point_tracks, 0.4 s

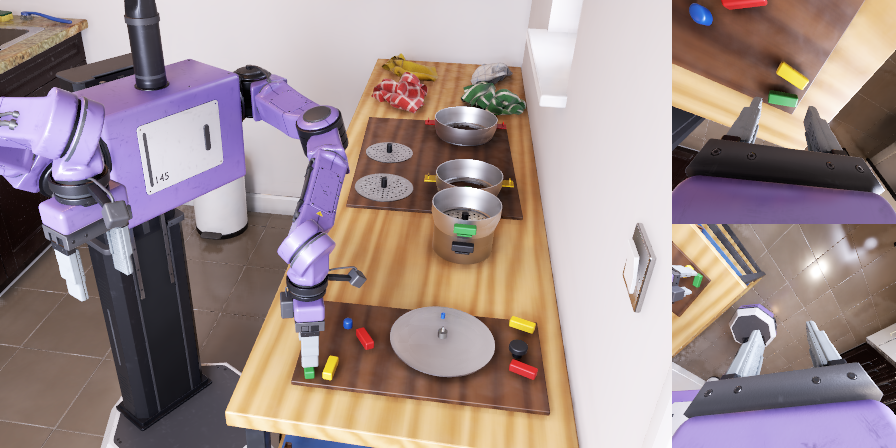R -307 68 875, -1 85 52, -59 42 -69, 60. L -49 217 1187, -1 85 52, 12 52 -85, 60. Base. Camera 871, 0 -85 -52
0: (82.2, 194.4, 0.812)
1: (124.7, 260.6, 0.903)
2: (73.4, 289.6, 0.847)
10: (306.5, 291.1, 1.125)
11: (309.3, 361.1, 1.153)
12: (305.6, 330.6, 1.221)
base: (0.000, 0.000, 0.000)

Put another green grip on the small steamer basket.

0: (82.9, 194.0, 0.813)
1: (125.2, 260.2, 0.903)
2: (74.0, 289.2, 0.848)
10: (305.8, 295.2, 1.130)
11: (309.3, 364.9, 1.157)
12: (305.5, 334.5, 1.226)
